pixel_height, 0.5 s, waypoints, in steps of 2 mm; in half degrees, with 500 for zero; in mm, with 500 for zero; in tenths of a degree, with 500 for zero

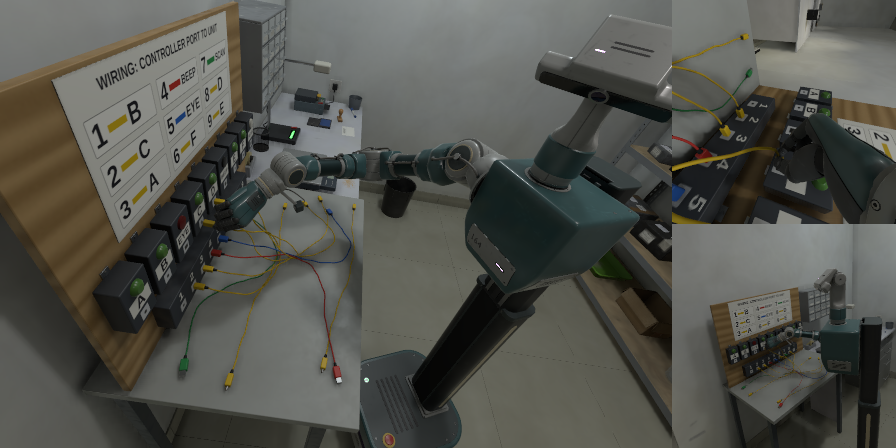R -214 562 606, -81 58 6, -8 0 -100, 0, tips 16 39 124, 16 55 125, 7 44 69, -10 41 61, -21 41 55. Base. Camera 1562, 10 65 76, 99 -15 0

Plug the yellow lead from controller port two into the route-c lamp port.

R216222500500500500501t499504499i500497499m500500497r499501499l500500498 B500500500
